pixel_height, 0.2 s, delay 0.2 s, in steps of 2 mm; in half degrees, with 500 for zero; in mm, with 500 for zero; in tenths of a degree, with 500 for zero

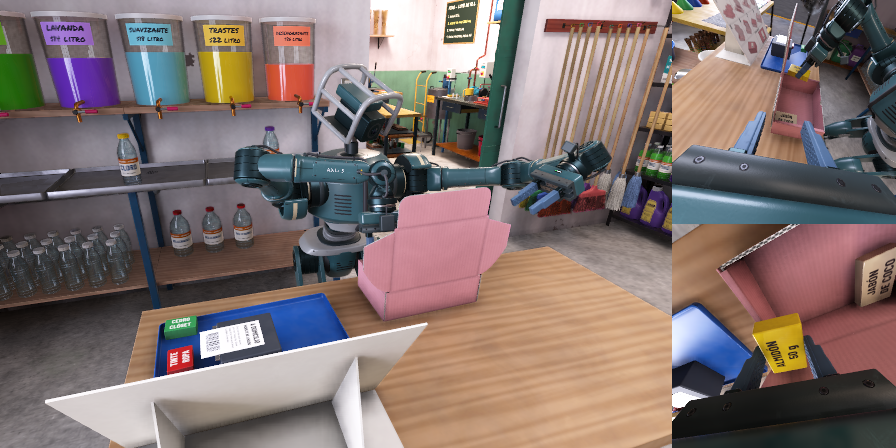R 117 457 820, 5 94 -34, 99 -1 14, 52. L 454 333 880, -82 49 -29, -33 1 94, 50. Base. Camera 1429, 0 40 92, 100 0 0

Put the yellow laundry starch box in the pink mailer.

R399281458500479500498 L524203548 B500500500
